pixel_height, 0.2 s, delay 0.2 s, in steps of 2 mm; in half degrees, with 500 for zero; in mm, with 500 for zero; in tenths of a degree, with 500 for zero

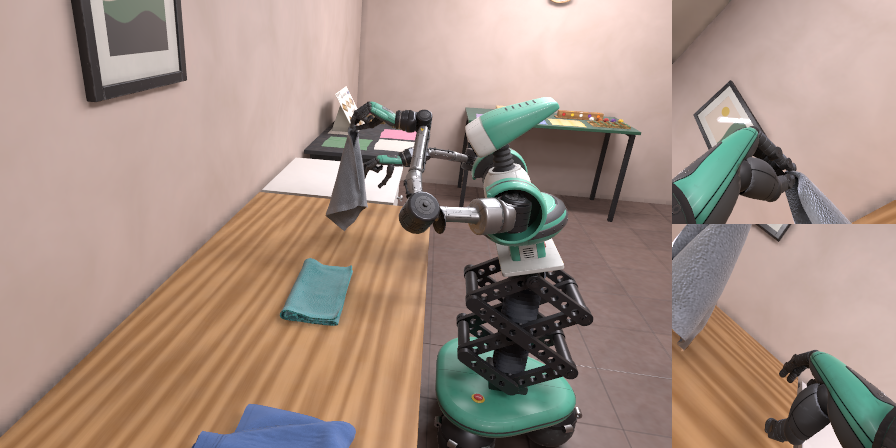R 165 595 1871, -51 86 -2, -86 -51 -4, 60, tips 15 9 124, 24 84 125, 6 84 125, -10 40 66, -21 39 60. L 72 325 1605, -80 57 16, 56 82 -12, 0, tips 14 -36 125, 24 -49 125, 2 -47 125, -10 -43 56, -22 -42 51. Base. Camera 1540, 1 39 92, 100 -3 0

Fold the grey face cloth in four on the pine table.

R372179473500500500499t500500500i500500500m500500500r500500499l500500500 L351121612500492501500t503476490i497509496m502509495r500500500l500500500 B500500500
